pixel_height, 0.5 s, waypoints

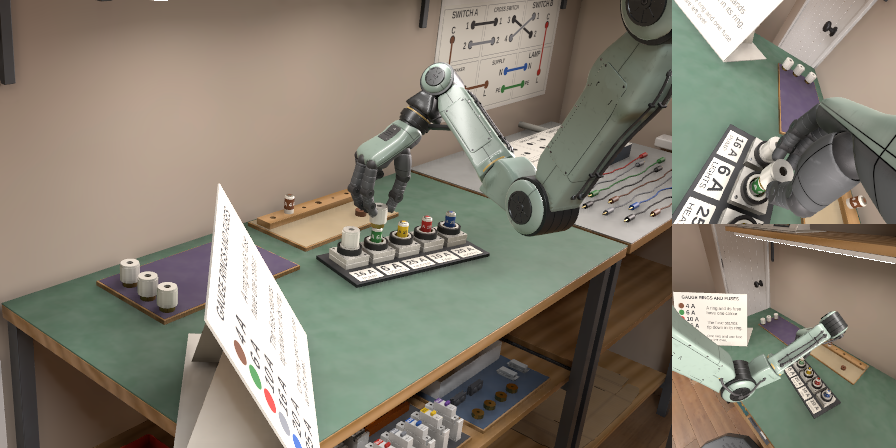R 134 603 1568, 0 100 0, -89 0 -45, 24, tips 20 33 148, 31 77 150, 8 77 150, -13 52 67. Base. Camera 723, 3 38 92, 100 -8 0

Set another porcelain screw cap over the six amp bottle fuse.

R378219088500493500486t501518495i499492498m500492497r500499500 B500500500
